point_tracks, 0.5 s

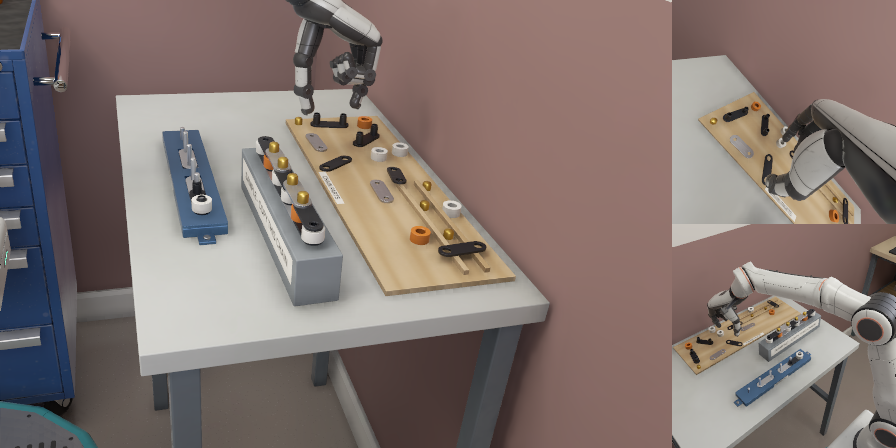R -5 -207 1186, -7 90 44, 85 -17 50, 46, tips 21 20 177, 22 113 178, 9 62 105, -14 57 94, -30 55 85. Base. Camera 1392, 8 -86 -51
0: (337.2, 26.1, 1.133)
1: (314.7, 100.8, 1.169)
2: (348.5, 97.3, 1.202)
3: (0.021, 0.020, 0.177)
4: (0.022, 0.113, 0.178)
5: (0.009, 0.062, 0.105)
6: (-0.014, 0.057, 0.094)
7: (-0.030, 0.055, 0.085)
base: (0.000, 0.000, 0.000)

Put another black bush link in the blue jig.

0: (370.9, 42.7, 1.230)
1: (357.7, 113.7, 1.262)
2: (377.5, 104.5, 1.310)
5: (0.009, 0.061, 0.105)
6: (-0.014, 0.057, 0.093)
7: (-0.030, 0.056, 0.084)
